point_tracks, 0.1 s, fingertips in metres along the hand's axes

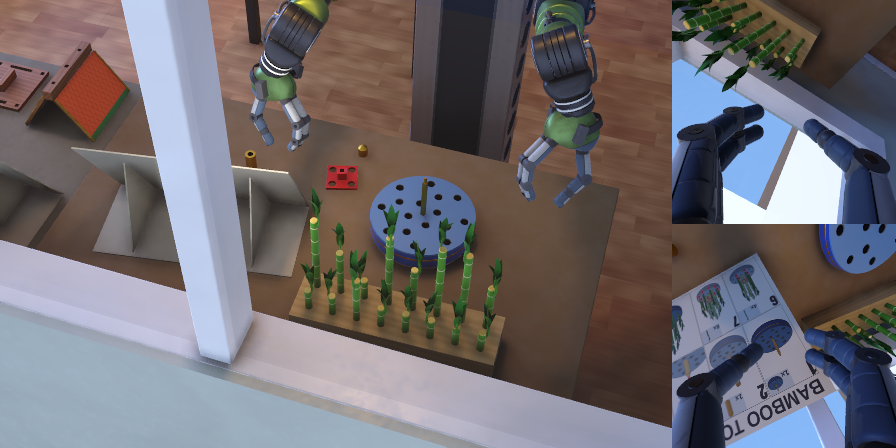R -104 -162 1921, 12 87 47, 85 16 -50, 42, tips 0 -30 146, 12 29 147, -12 29 147. L 344 -50 1639, -31 89 34, 94 24 23, 40, tips 0 29 145, 12 -28 147, -12 -28 147. Base. Camera 1602, -2 -65 -76
0: (271.7, 79.7, 1.865)
1: (267.9, 136.7, 1.937)
2: (294.2, 140.3, 1.906)
3 thumb: (0.000, -0.030, 0.146)
4 index: (0.012, 0.029, 0.147)
5 middle: (-0.012, 0.029, 0.147)
10: (572.8, 125.0, 1.599)
11: (560.7, 196.9, 1.646)
12: (528.2, 188.1, 1.632)
13 thumb: (0.000, 0.029, 0.145)
14 index: (0.012, -0.028, 0.147)
15 middle: (-0.012, -0.028, 0.147)
base: (0.000, 0.000, 0.000)

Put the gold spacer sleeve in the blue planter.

0: (259.0, 87.2, 1.921)
1: (254.1, 136.8, 2.007)
2: (280.4, 142.7, 1.980)
10: (572.7, 125.1, 1.599)
11: (560.7, 197.0, 1.646)
12: (528.2, 188.2, 1.632)
13 thumb: (0.000, 0.029, 0.146)
14 index: (0.012, -0.027, 0.146)
15 middle: (-0.012, -0.027, 0.146)
